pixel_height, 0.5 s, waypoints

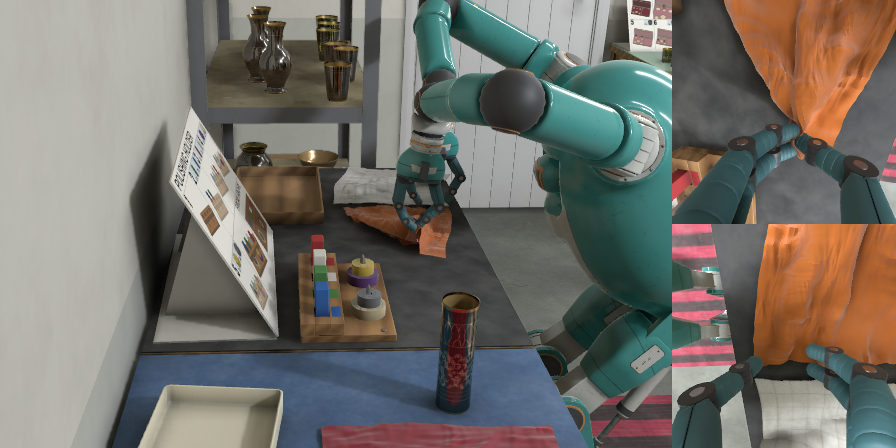R 214 618 1644, -1 100 0, -100 -1 -7, 47, tips 0 -32 145, 12 32 147, -12 33 147. L 146 600 1452, -15 99 -1, 99 15 5, 0, tips 0 19 143, 12 8 142, -12 8 143. Base. Camera 661, 1 38 92, 100 -1 0

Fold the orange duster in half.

R433196043500472500503t500498500i500501500m500501500 L411225052t500477489i500514490m500515490 B500500500
